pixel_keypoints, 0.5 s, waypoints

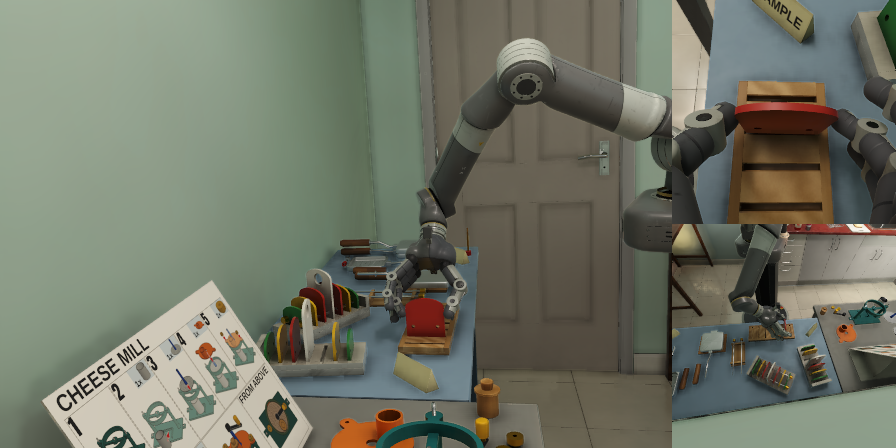R 193 182 1398, -16 84 -52, -96 0 30, 78, tips 0 -50 176, 30 73 178, 0 51 178, -30 73 178. Base. Camera 1395, -8 -98 -20

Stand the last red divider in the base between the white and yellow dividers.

R583520468581595471547586485t500506499i500500500m500493499r500500500 B500500500
